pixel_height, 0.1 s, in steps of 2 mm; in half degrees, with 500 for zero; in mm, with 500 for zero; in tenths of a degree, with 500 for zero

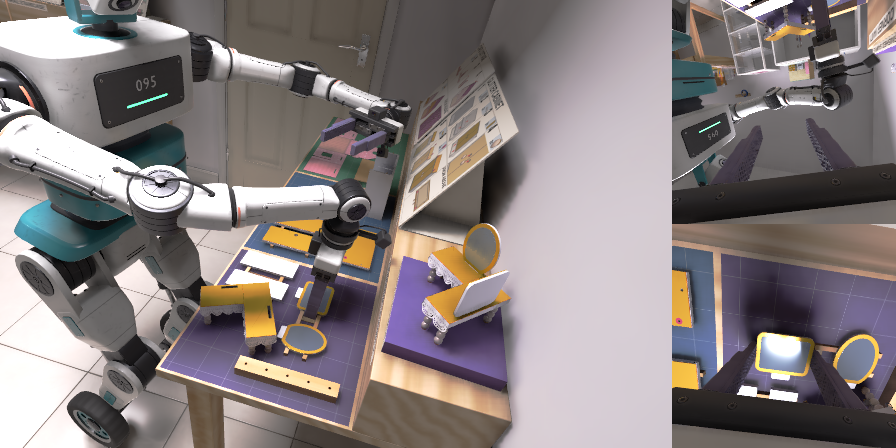R 55 625 585, -10 99 2, -23 0 -97, 83. L 65 356 789, -60 0 -80, 80 0 -60, 70. Base. Camera 1441, 9 59 80, 99 -15 0

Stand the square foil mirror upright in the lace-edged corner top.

R318288421501499497490 B500500500
